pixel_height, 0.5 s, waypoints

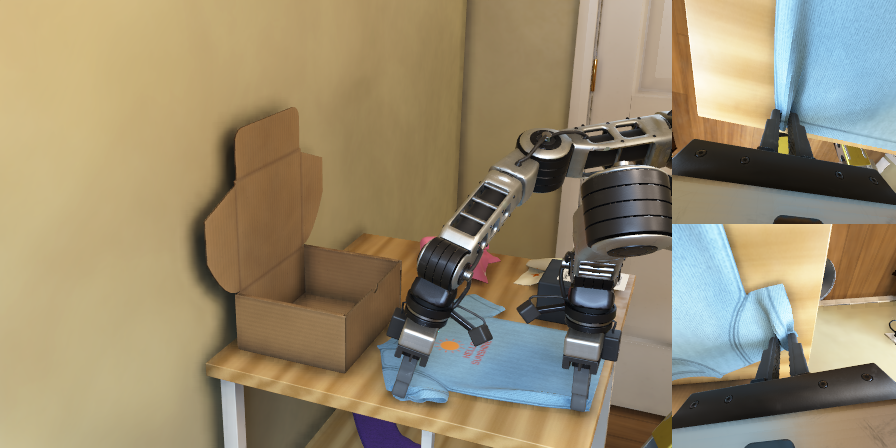R 96 636 1055, -25 97 6, -25 0 -97, 13. L 352 638 1019, 0 100 0, 41 0 91, 12. Base. Camera 652, 0 34 94, 100 0 0

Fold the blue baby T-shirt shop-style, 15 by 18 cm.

R401385014500500499495 L578399012499499500495 B500500500
